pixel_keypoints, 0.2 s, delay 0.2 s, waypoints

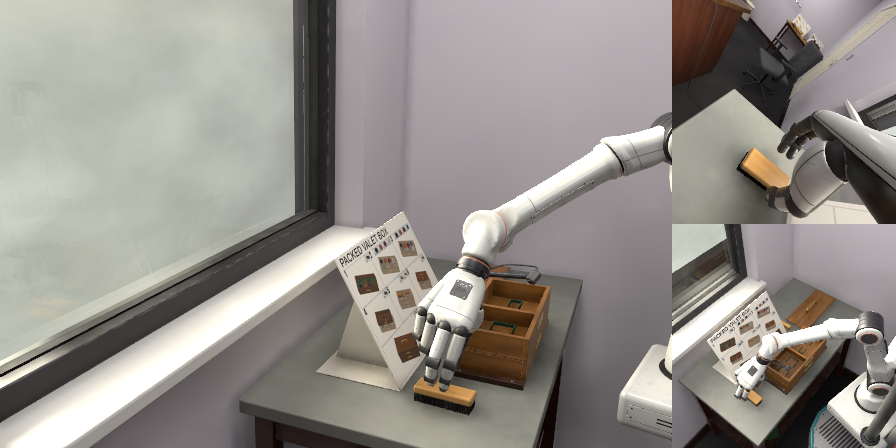R 215 287 1310, -20 93 30, -46 19 -87, 62, tips 21 25 177, 34 108 178, 9 108 178, -14 57 94, -30 55 85. Base. Camera 703, 1 -96 -27

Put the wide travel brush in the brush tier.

R624661506615729508601754504t500500500m500499500r500501500l500500500 B500500500
